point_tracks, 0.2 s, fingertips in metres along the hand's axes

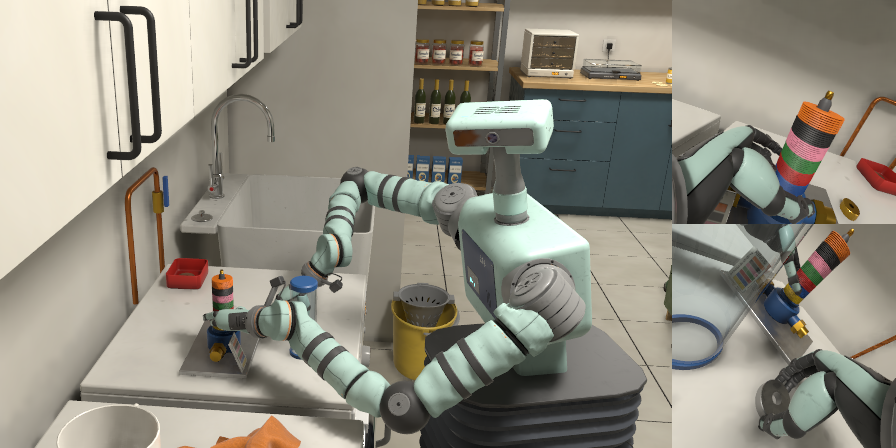R -104 230 1690, -3 94 35, -100 1 -9, 35, tips 12 11 104, 21 59 105, 5 59 105. L -239 195 1557, -30 6 95, 95 -9 30, 41, tips 13 -3 104, 12 -76 105, 5 -37 62. Base. Camera 832, 2 -93 -36
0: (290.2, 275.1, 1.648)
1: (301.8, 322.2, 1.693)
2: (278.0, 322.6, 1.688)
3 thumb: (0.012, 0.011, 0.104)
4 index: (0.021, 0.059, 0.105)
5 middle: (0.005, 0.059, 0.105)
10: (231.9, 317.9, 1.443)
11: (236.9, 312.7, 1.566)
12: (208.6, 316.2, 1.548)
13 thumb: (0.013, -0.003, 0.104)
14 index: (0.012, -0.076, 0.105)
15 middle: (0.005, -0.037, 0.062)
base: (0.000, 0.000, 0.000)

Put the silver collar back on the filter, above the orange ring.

0: (290.1, 268.3, 1.642)
1: (298.6, 315.8, 1.686)
2: (281.2, 316.1, 1.682)
3 thumb: (0.014, 0.029, 0.101)
4 index: (0.019, 0.049, 0.103)
5 middle: (0.005, 0.051, 0.103)
10: (233.0, 319.6, 1.430)
11: (237.8, 314.2, 1.554)
12: (209.4, 317.8, 1.535)
13 thumb: (0.012, -0.003, 0.104)
14 index: (0.013, -0.075, 0.105)
15 middle: (0.005, -0.036, 0.062)
